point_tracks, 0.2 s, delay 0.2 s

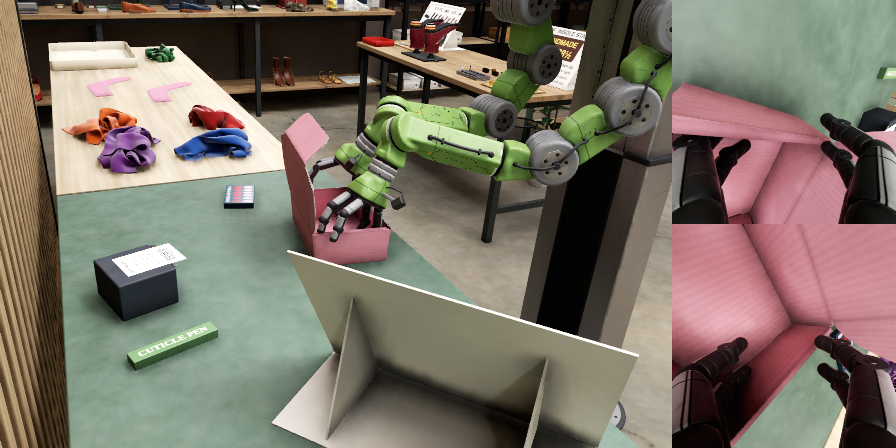R -28 -69 1461, -63 71 31, -76 -65 -5, 74, tips 18 -48 147, 18 42 147, -18 48 146, -18 -48 146. L 17 29 1273, -49 86 11, -61 -25 -75, 83, tips 18 48 147, 18 -51 146, -18 -48 146, -18 54 146. Base. Camera 637, 4 -90 -43
0: (354.8, 157.9, 1.424)
1: (338.0, 207.2, 1.464)
2: (308.6, 182.0, 1.459)
3: (0.018, -0.048, 0.147)
4: (0.018, 0.042, 0.147)
5: (-0.018, 0.048, 0.146)
6: (-0.018, -0.048, 0.146)
10: (371.0, 187.6, 1.260)
11: (327.9, 231.0, 1.234)
12: (356.8, 242.1, 1.312)
13: (0.018, 0.048, 0.147)
14: (0.018, -0.051, 0.146)
15: (-0.018, -0.048, 0.146)
16: (-0.018, 0.054, 0.146)
base: (0.000, 0.000, 0.000)

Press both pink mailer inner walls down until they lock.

0: (355.8, 161.9, 1.424)
1: (333.6, 209.1, 1.459)
2: (307.7, 182.5, 1.453)
5: (-0.018, 0.049, 0.146)
6: (-0.018, -0.039, 0.147)
10: (368.8, 196.6, 1.265)
11: (329.5, 243.5, 1.246)
12: (359.0, 250.6, 1.319)
13: (0.018, 0.049, 0.147)
14: (0.018, -0.047, 0.146)
16: (-0.018, 0.012, 0.143)
